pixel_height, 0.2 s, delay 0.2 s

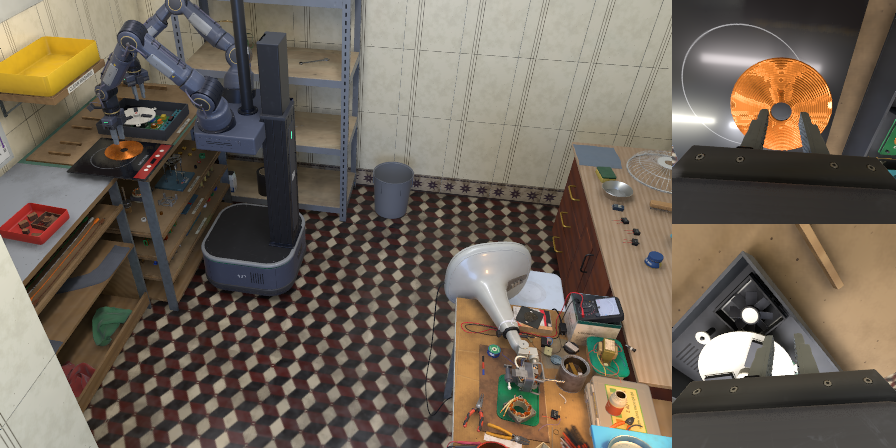R -927 1219 2522, 0 100 0, 70 0 71, 25. L -918 1235 2146, 0 100 0, 18 0 98, 38. Base. Camera 1316, 0 62 79, 100 -1 0

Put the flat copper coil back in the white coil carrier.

R139096097 L117149057500500500542 B500500500
